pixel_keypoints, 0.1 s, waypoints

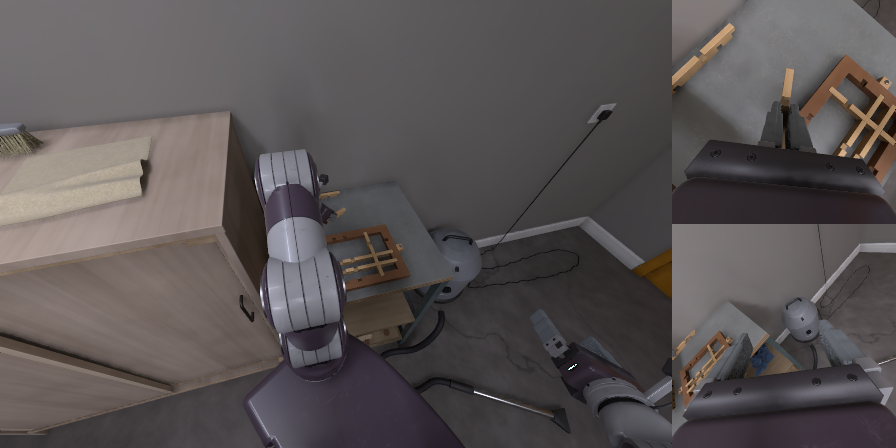R 444 210 475, 28 -35 89, 87 48 -9, 94. L -19 -28 843, 42 20 88, 71 54 -46, 11. Base. Head 47 49. Camera 1513, 0 -65 -76

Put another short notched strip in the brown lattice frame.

R770748500698637500754681500 L490485440500502463494500452 B500500499 E499500
